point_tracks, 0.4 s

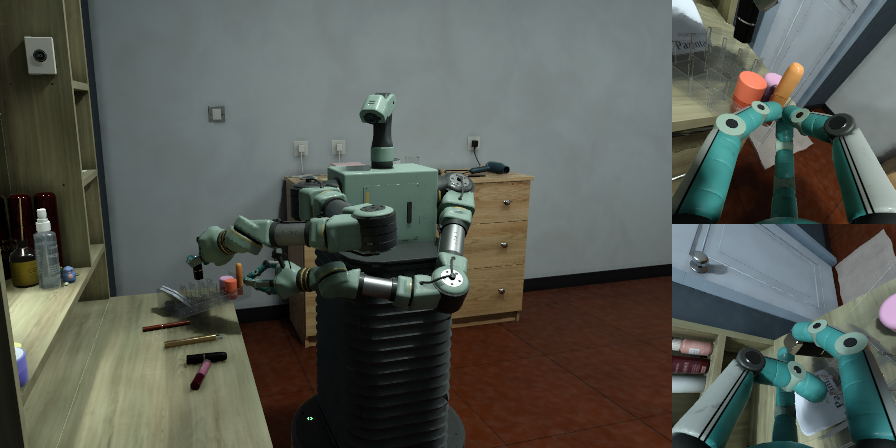R -351 73 1368, -67 20 71, 25 97 -4, 26, tips 0 28 102, 17 8 147, -13 10 147. L -219 145 1416, -90 4 43, 12 -93 34, 2, tips 0 7 146, 10 -5 148, -8 -4 148. Camera 488, -1 -98 -21
0: (219.9, 243.6, 1.282)
1: (192.9, 243.2, 1.369)
2: (197.3, 260.8, 1.367)
3: (0.000, 0.028, 0.102)
4: (0.017, 0.008, 0.147)
5: (-0.013, 0.010, 0.147)
10: (290.6, 278.7, 1.364)
11: (251.4, 274.6, 1.420)
12: (250.0, 282.6, 1.412)
13: (0.000, 0.007, 0.146)
14: (0.010, -0.005, 0.148)
15: (-0.008, -0.004, 0.148)

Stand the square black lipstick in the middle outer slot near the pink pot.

0: (219.0, 246.3, 1.288)
1: (191.8, 249.2, 1.372)
2: (194.6, 261.1, 1.371)
4: (0.005, 0.006, 0.143)
5: (0.001, 0.006, 0.141)
10: (290.6, 278.8, 1.364)
11: (251.3, 275.0, 1.419)
12: (250.0, 282.4, 1.412)
13: (0.000, 0.003, 0.144)
14: (-0.002, 0.002, 0.142)
15: (0.000, -0.005, 0.145)
